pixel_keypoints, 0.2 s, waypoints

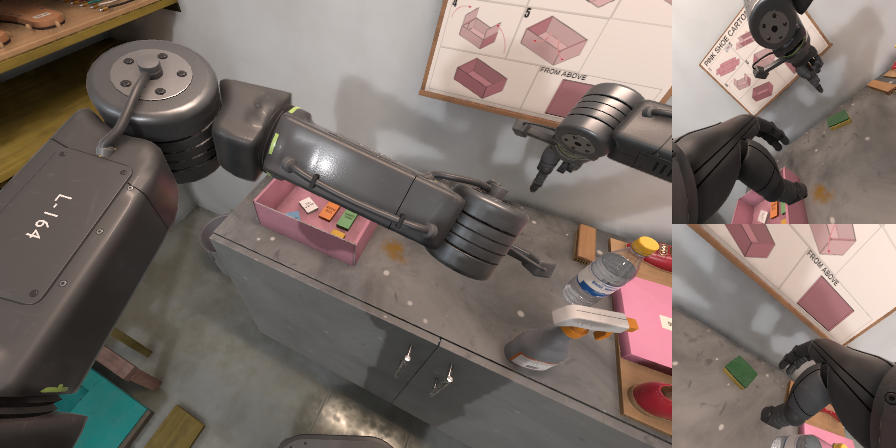R 385 -90 582, 2 61 79, 62 -63 47, 53, tips 13 7 104, 20 72 105, 5 72 105, -9 33 56, -18 33 50. L 187 -3 473, 10 40 91, -35 87 -35, 53, tips 13 -6 104, 20 -72 106, 5 -72 105, -9 -33 56, -18 -33 50. Base. Head 2 51. Camera 1467, 0 -62 -78

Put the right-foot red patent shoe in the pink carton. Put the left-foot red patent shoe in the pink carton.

R740344501696445498708411503t500499500i500500500m500501500r500500500l500500500 L647433501615525502625467499t500500500i500500500m500500500r500499500l500500500 B459455505 E500500
